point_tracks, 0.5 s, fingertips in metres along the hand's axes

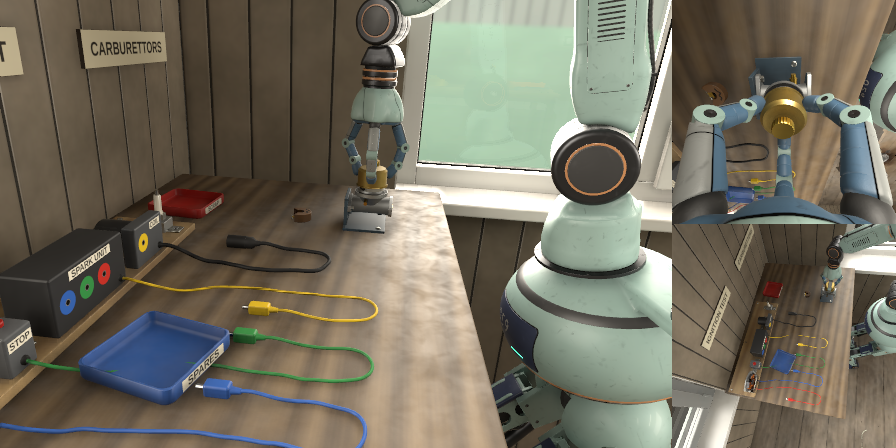R 67 -95 886, -4 93 35, 78 25 -57, 48, tips 0 -32 146, 28 16 146, -28 16 146. Base. Camera 325, 4 -93 -36
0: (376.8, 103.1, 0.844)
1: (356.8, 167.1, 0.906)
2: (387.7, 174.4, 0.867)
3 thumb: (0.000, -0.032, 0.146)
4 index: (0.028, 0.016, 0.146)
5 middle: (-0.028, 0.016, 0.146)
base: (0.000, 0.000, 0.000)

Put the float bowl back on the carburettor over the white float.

0: (377.1, 105.5, 0.845)
1: (360.4, 170.1, 0.903)
2: (384.5, 175.8, 0.872)
3 thumb: (0.000, -0.020, 0.142)
4 index: (0.012, 0.007, 0.140)
5 middle: (-0.012, 0.007, 0.140)
